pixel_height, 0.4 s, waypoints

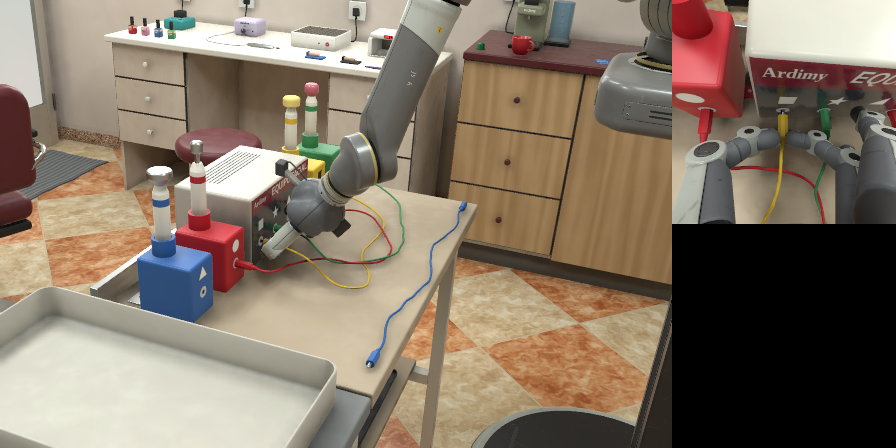R -80 603 1204, -54 76 37, 44 -12 89, 6, tips 0 -17 158, 30 95 176, 0 13 160, -30 95 176. Camera 651, 2 42 91, 100 -5 0

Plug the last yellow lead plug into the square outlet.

R274241048500502500494t500516490i500500500m500476484r500500500
